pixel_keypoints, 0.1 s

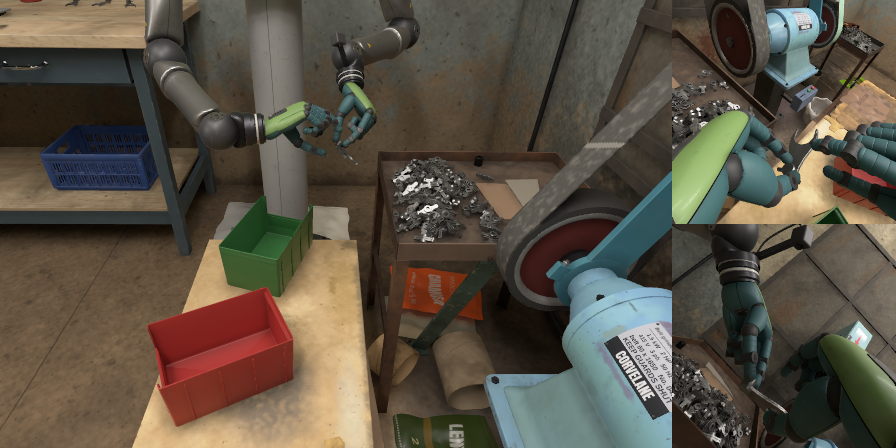R -16 -177 892, 79 46 39, 57 -79 -21, 27, tips 15 17 125, 15 76 125, 6 43 75, -10 40 66, -22 39 60. L 14 -185 931, -49 86 -12, -84 -43 35, 3, tips 17 -35 124, 17 -59 126, 6 -45 63, -11 -43 56, -22 -42 51. Camera 746, 1 -81 -59

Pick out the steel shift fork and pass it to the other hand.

R451338506494394510505370508t500505500i500495500m500500499r500500501l500501500 L532305500502371499509375501t502483494i502517494m500500500r500500500l500500500
